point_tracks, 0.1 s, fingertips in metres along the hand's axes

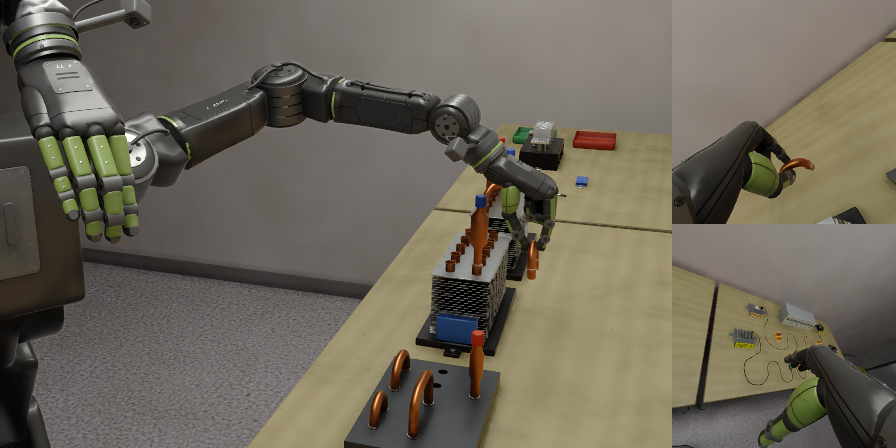R -220 -15 780, 0 95 31, 59 26 -77, 96, tips 15 -12 123, 21 106 124, 4 106 125, -13 107 122, -28 104 102. L 301 28 1278, 14 95 26, -94 4 34, 2, tips 15 -34 124, 16 -57 126, 7 -45 63, -10 -43 56, -22 -42 51. Base. Camera 610, 0 -95 -31
0: (86.5, 77.4, 0.742)
1: (76.1, 193.0, 0.825)
2: (122.6, 223.3, 0.736)
3 thumb: (0.015, -0.012, 0.123)
4 index: (0.021, 0.106, 0.124)
5 middle: (0.004, 0.106, 0.125)
6 ring: (-0.013, 0.107, 0.122)
7 little: (-0.028, 0.104, 0.102)
10: (526.7, 164.2, 1.246)
11: (525.5, 241.4, 1.282)
12: (540.4, 240.9, 1.274)
13 thumb: (0.015, -0.034, 0.124)
14 index: (0.016, -0.057, 0.126)
15 middle: (0.007, -0.045, 0.063)
16 ring: (-0.010, -0.043, 0.056)
17 little: (-0.022, -0.042, 0.051)
base: (0.000, 0.000, 0.000)

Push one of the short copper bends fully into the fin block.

10: (525.3, 147.8, 1.288)
11: (524.9, 222.8, 1.324)
12: (537.9, 222.3, 1.317)
13 thumb: (0.016, -0.045, 0.120)
14 index: (0.017, -0.048, 0.122)
16 ring: (-0.011, -0.043, 0.055)
